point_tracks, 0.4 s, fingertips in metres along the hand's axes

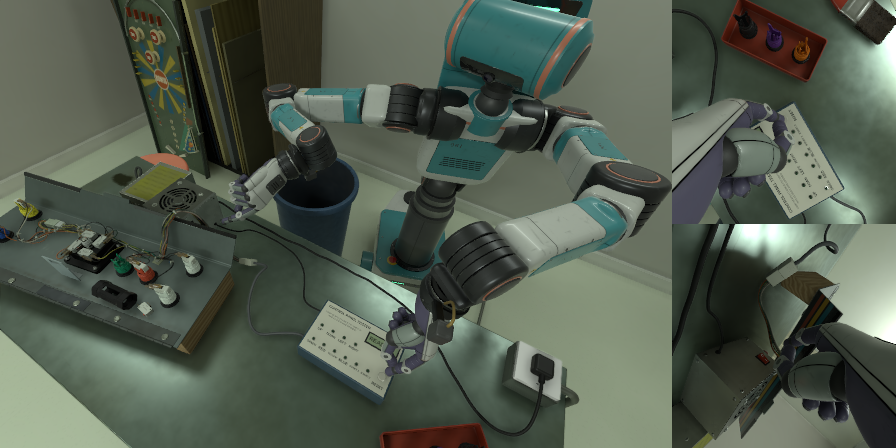R -237 -68 683, -95 -3 32, -17 89 -41, 0, tips 32 78 95, 29 110 116, 5 29 74, -8 26 69, -19 29 65. L 59 183 483, -80 25 54, -50 -78 -38, 0, tips 33 -78 94, 29 -110 116, 6 -29 74, -8 -26 69, -19 -28 64. Camera 601, 6 -66 -75
0: (276.7, 192.7, 0.645)
1: (230.5, 188.7, 0.687)
2: (227.7, 196.4, 0.679)
3 thumb: (0.032, 0.078, 0.095)
4 index: (0.029, 0.110, 0.116)
5 middle: (0.005, 0.029, 0.074)
6 ring: (-0.008, 0.026, 0.069)
7 little: (-0.019, 0.029, 0.065)
10: (448.7, 334.4, 0.418)
11: (369.6, 334.5, 0.479)
12: (375.3, 342.5, 0.487)
13 thumb: (0.033, -0.078, 0.094)
14 index: (0.029, -0.110, 0.116)
15 middle: (0.006, -0.029, 0.074)
16 ring: (-0.008, -0.026, 0.069)
17 little: (-0.019, -0.028, 0.064)

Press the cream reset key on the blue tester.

3 thumb: (0.033, 0.078, 0.094)
5 middle: (0.005, 0.029, 0.075)
7 little: (-0.018, 0.029, 0.065)
10: (445.9, 336.7, 0.422)
11: (367.7, 336.5, 0.483)
12: (373.4, 344.4, 0.490)
13 thumb: (0.033, -0.079, 0.094)
14 index: (0.029, -0.110, 0.115)
17 little: (-0.018, -0.029, 0.064)
